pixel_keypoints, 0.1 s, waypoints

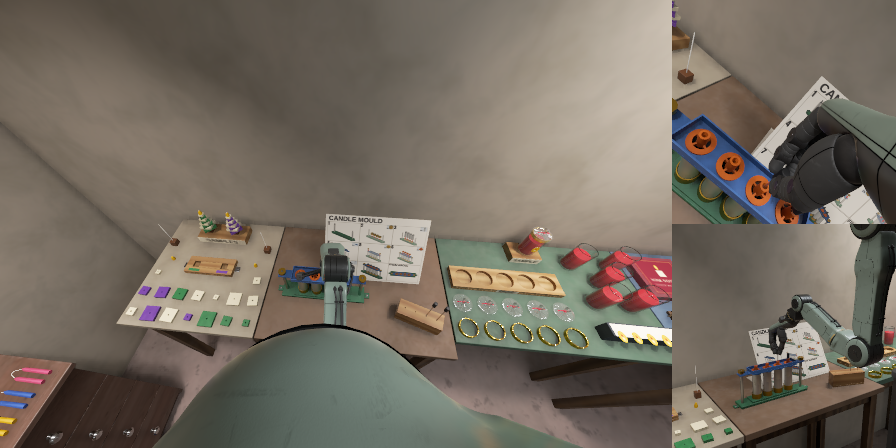R -27 161 871, -1 62 79, -3 -79 62, 3, tips 19 45 148, 30 66 150, 8 68 150, -13 51 69. Base. Camera 998, 0 -63 -78

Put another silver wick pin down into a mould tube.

R491547528492573530492569522t501506498i500498499m500497499r500500500 B500500500
